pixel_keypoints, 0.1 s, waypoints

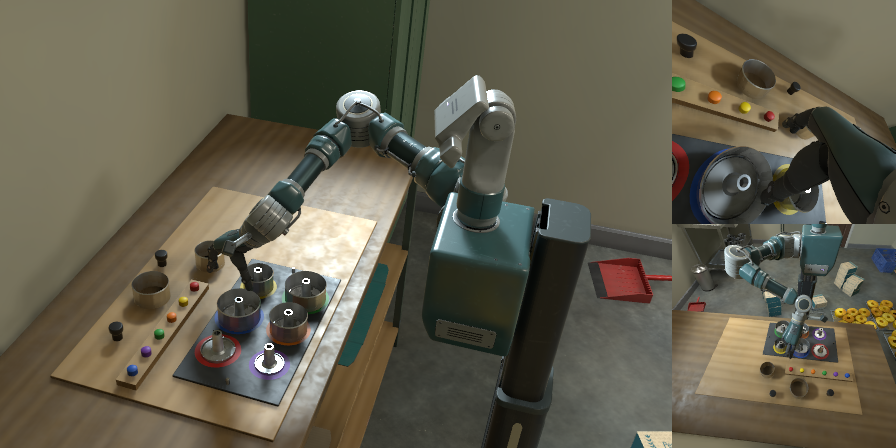R -232 115 1631, -4 81 58, -80 -37 47, 93, tips 13 -5 125, 24 103 125, 6 103 126, -10 42 57, -22 41 51. Base. Camera 1135, 4 -82 -58

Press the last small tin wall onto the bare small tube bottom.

R385487524407567522369536524t501496499i500500500m500500499r500499505l501498506 B500500500
